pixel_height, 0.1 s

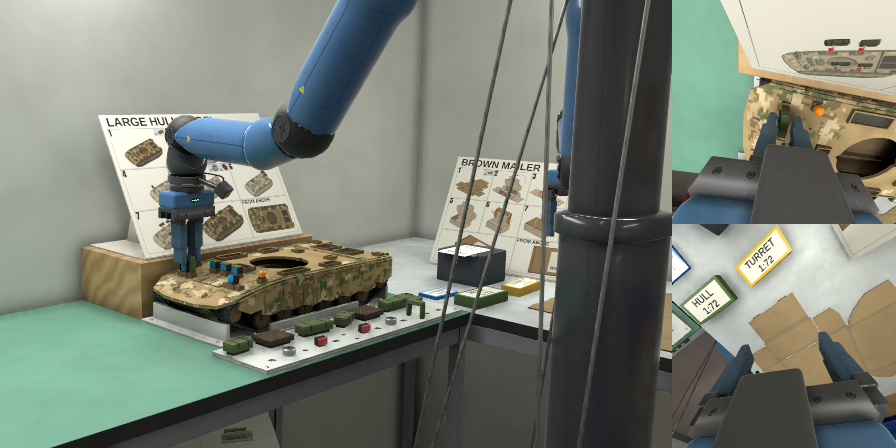R 493 291 1763, 0 100 0, 91 0 41, 94. L -269 328 1569, 0 100 0, 67 0 74, 22. Base. Camera 444, 0 16 99, 100 -3 0

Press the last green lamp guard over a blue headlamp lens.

R568228153 L186255117500500500500 B500500500
